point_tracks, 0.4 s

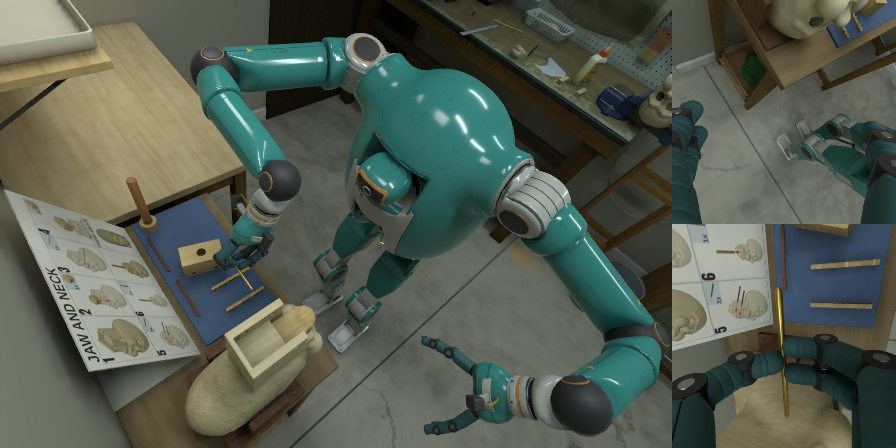R -211 86 728, -49 68 54, 61 -18 77, 0, tips 0 -9 130, 12 7 131, -12 7 131. L 178 296 650, -69 19 70, -1 -97 26, 126, tips 0 75 145, 12 -74 147, -12 -74 147. Base. Camera 1620, 20 -56 -80
0: (254.9, 224.9, 0.663)
1: (229.6, 265.5, 0.721)
2: (237.6, 262.9, 0.736)
3: (0.000, -0.009, 0.130)
4: (0.012, 0.007, 0.131)
5: (-0.012, 0.007, 0.131)
10: (496.3, 392.2, 0.566)
11: (427.7, 341.4, 0.668)
12: (434.1, 426.9, 0.631)
13: (0.000, 0.075, 0.145)
14: (0.012, -0.074, 0.147)
15: (-0.012, -0.074, 0.147)
base: (0.000, 0.000, 0.000)

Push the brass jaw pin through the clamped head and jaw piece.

0: (275.9, 218.6, 0.630)
1: (244.6, 262.3, 0.681)
2: (252.4, 260.1, 0.697)
3: (0.000, -0.001, 0.125)
4: (0.012, 0.000, 0.127)
5: (-0.012, 0.001, 0.128)
10: (496.4, 392.3, 0.566)
11: (427.7, 341.5, 0.669)
12: (434.2, 426.9, 0.631)
